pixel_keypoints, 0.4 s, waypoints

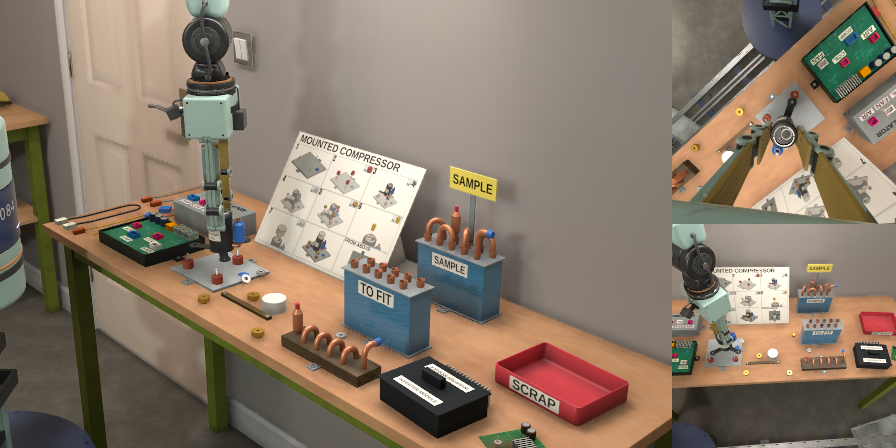R -225 -21 1813, 2 94 35, 11 -35 93, 47. Base. Camera 1458, 0 -94 -35

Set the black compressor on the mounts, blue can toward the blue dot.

R373401507371497508379481505 B500500500
